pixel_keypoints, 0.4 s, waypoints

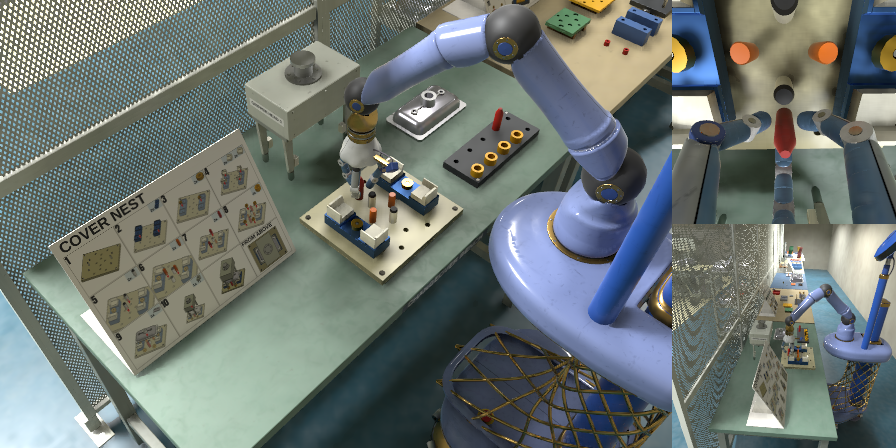R 54 -88 1502, 0 66 75, -96 21 -18, 30, tips 0 -23 146, 20 12 146, -20 11 146. Base. Camera 1146, 0 -65 -76

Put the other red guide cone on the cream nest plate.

R529352473539411475515417475t500500500i500500500m500500500 B500500500
